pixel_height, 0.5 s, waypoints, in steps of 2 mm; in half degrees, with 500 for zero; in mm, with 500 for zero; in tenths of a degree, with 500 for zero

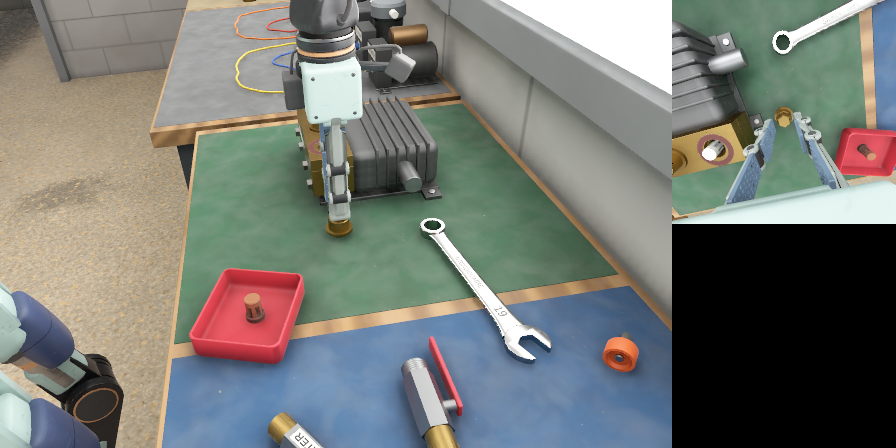R -20 367 577, 0 100 0, 15 0 -99, 34. Base. Camera 1275, -3 58 81, 100 6 0

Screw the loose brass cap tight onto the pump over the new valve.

R336201449500500501500 B500500500
